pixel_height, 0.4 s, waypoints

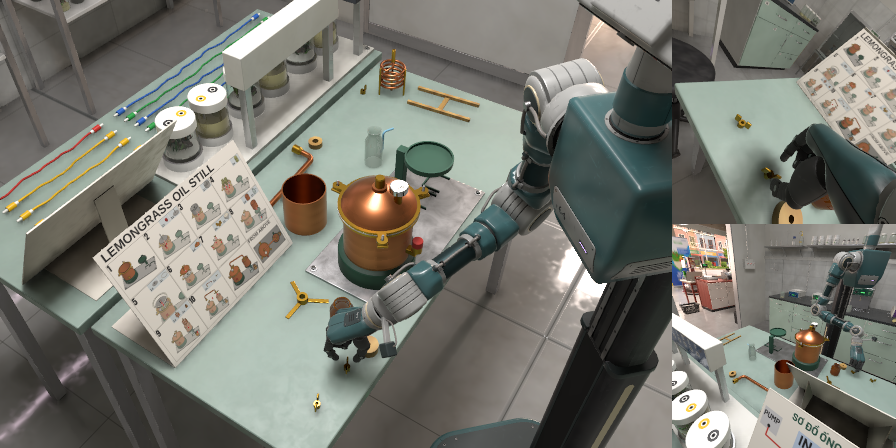R 8 1204 762, 1 100 0, -99 1 11, 16, tips 15 25 124, 15 68 125, 6 44 74, -10 40 66, -22 40 60. Base. Camera 1250, -1 73 69, 100 1 0

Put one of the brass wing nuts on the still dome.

R346364015500498500499t500500500i500500500m500500499r500499500l500500499
